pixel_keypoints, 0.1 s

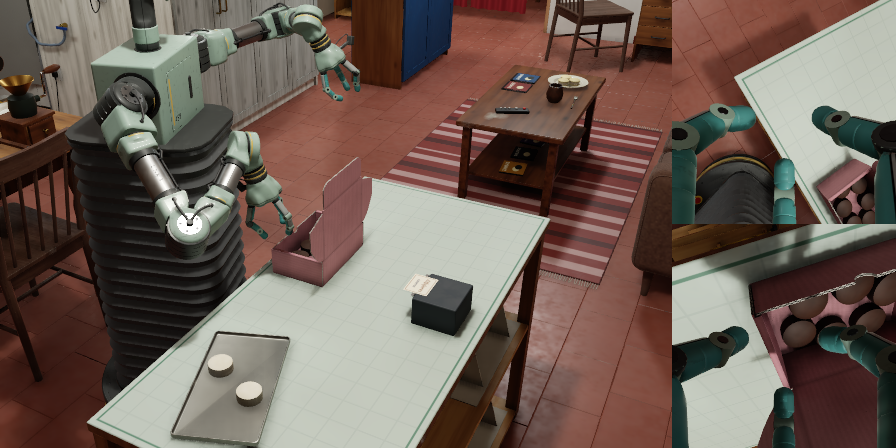R -149 9 1903, 32 82 47, 91 -41 10, 61, tips 0 -39 146, 33 19 147, -33 19 146. L 34 -399 2205, 48 74 47, 79 -14 -59, 50, tips 0 33 147, 29 -17 147, -29 -16 147. Base. Camera 1097, -1 -86 -50

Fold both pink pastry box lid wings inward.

R425445500t500500500i500499500m501500500 L491249500522295499500305502t500500500i500500500m500500500 B502525436
